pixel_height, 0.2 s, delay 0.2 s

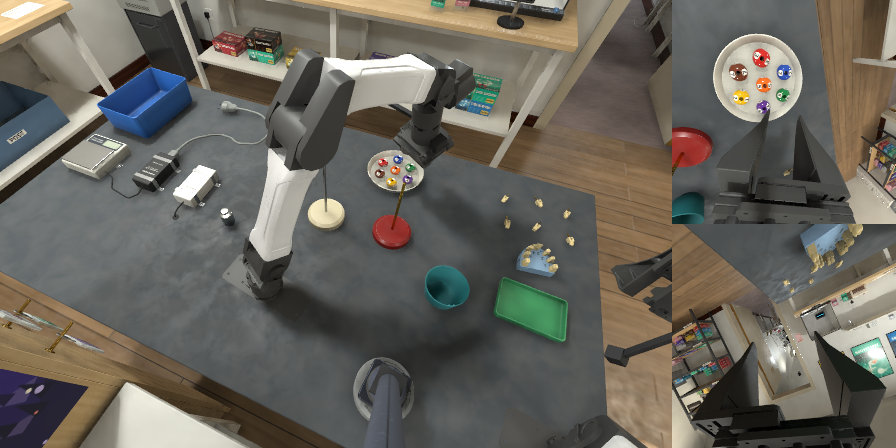R 523 508 223, 28 45 85, -87 -25 42, 75. L 178 525 589, 19 95 25, 79 -30 54, 36. Camera 634, 0 83 56, 100 0 0

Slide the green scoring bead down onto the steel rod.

R636281125 L415147084507525520500
